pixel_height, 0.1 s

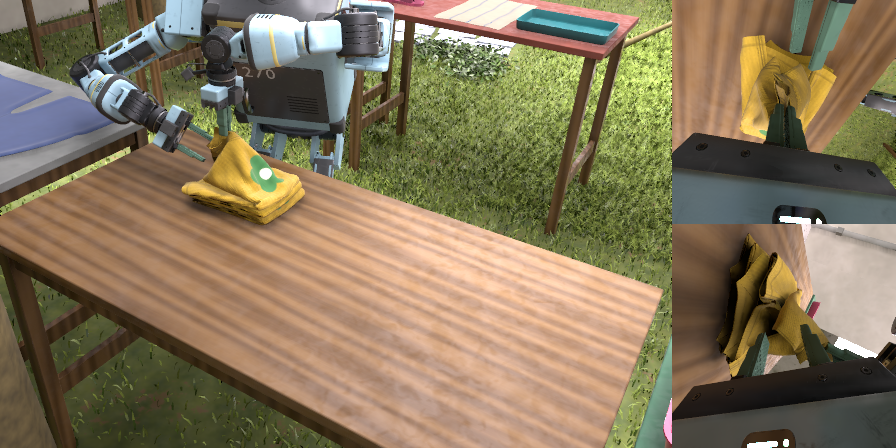R -311 771 1536, 87 38 -32, 48 -79 38, 45. L -250 696 1489, -1 100 -1, 43 1 90, 4. Base. Camera 881, 1 54 84, 100 -3 0

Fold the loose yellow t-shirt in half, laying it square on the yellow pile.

R210151103500500500500 L224129184500500500496 B500500500
